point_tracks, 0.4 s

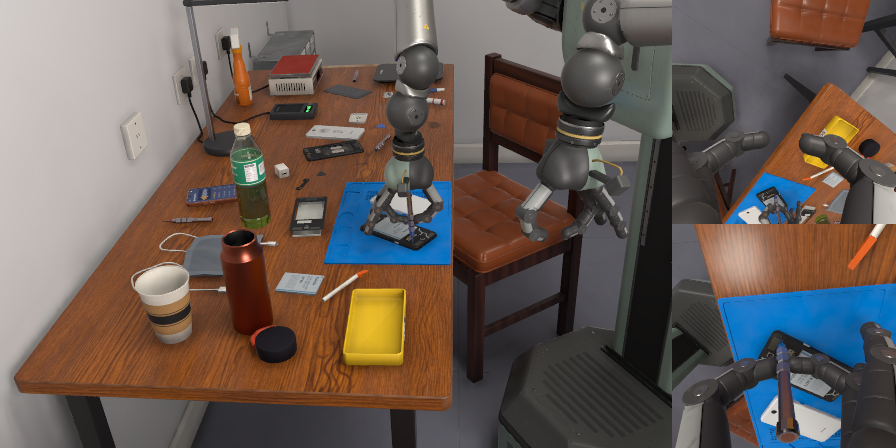R 146 -1 1413, 8 87 49, -99 0 16, 5, tips 0 -13 129, 23 81 144, 0 10 131, -23 81 144. L 310 21 1030, -9 90 42, -92 9 -38, 26, tips 0 23 129, 23 -102 129, 0 -21 131, -23 -102 129. Base. Camera 770, -8 -87 -49
0: (407.9, 166.7, 1.354)
1: (416.1, 222.3, 1.411)
2: (403.2, 222.2, 1.415)
3: (0.000, -0.013, 0.129)
4: (0.023, 0.081, 0.144)
5: (0.000, 0.010, 0.131)
6: (-0.023, 0.081, 0.144)
10: (571.5, 158.6, 0.979)
11: (539.3, 239.3, 1.022)
12: (565.5, 236.2, 1.039)
13: (0.000, 0.023, 0.129)
14: (0.023, -0.102, 0.129)
15: (0.000, -0.021, 0.131)
16: (-0.023, -0.102, 0.129)
base: (0.000, 0.000, 0.000)

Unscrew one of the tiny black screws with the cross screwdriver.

0: (407.9, 167.5, 1.355)
1: (414.9, 222.7, 1.413)
2: (404.6, 223.3, 1.415)
3: (0.000, 0.007, 0.115)
4: (0.023, 0.082, 0.144)
5: (0.000, -0.024, 0.096)
6: (-0.023, 0.082, 0.144)
10: (571.5, 158.8, 0.979)
11: (539.2, 239.5, 1.021)
12: (565.7, 236.4, 1.039)
13: (0.000, 0.024, 0.129)
